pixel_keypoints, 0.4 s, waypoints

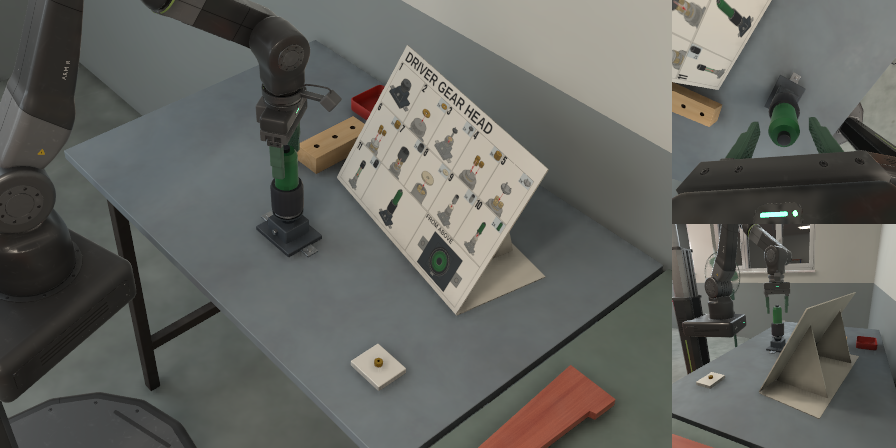R -87 -116 1703, 0 74 68, -29 65 -70, 70. Base. Camera 2022, 0 -74 -67

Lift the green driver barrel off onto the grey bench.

R448317499455388491446414507 B500500500
